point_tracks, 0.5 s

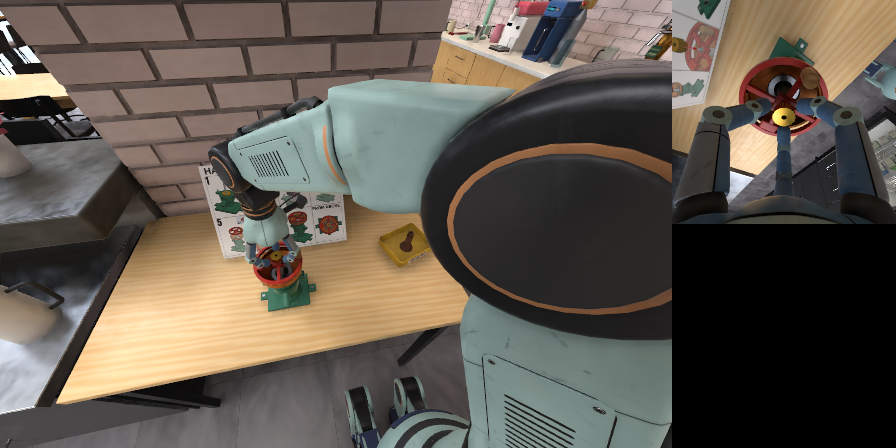R -141 73 528, -1 67 74, 23 73 -65, 34, tips 0 -25 146, 21 13 146, -22 13 146. Base. Camera 638, 0 -67 -74
0: (263.4, 219.4, 0.438)
1: (274.5, 244.9, 0.545)
2: (275.8, 263.8, 0.510)
3: (0.000, -0.025, 0.146)
4: (0.021, 0.013, 0.146)
5: (-0.022, 0.013, 0.146)
base: (0.000, 0.000, 0.000)

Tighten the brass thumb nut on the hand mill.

0: (263.4, 219.3, 0.438)
1: (274.8, 249.1, 0.537)
2: (275.5, 259.1, 0.518)
3: (0.000, -0.015, 0.144)
4: (0.012, 0.007, 0.144)
5: (-0.010, 0.006, 0.143)
